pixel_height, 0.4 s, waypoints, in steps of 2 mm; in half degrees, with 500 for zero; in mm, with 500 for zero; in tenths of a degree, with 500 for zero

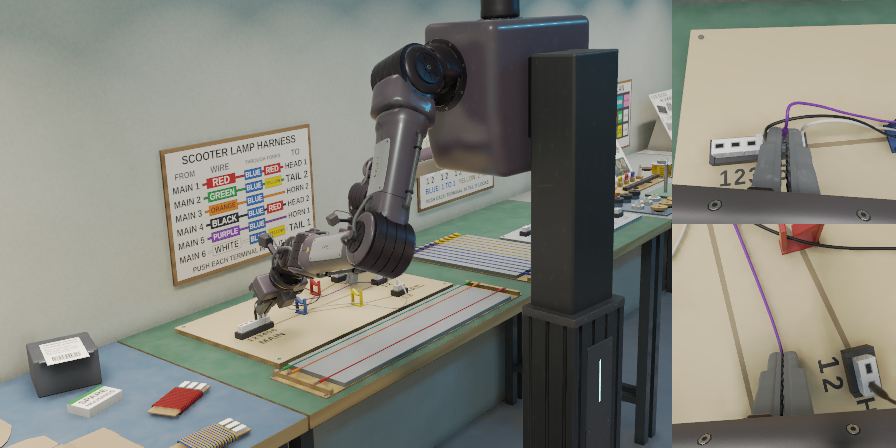R 7 630 1970, -20 96 -17, -62 0 78, 1. L -190 597 1696, -44 70 56, 79 0 62, 4. Base. Camera 1442, -1 24 97, 100 5 0

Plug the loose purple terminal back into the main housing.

R351278406500500500499 L262310419499500500496 B500500500
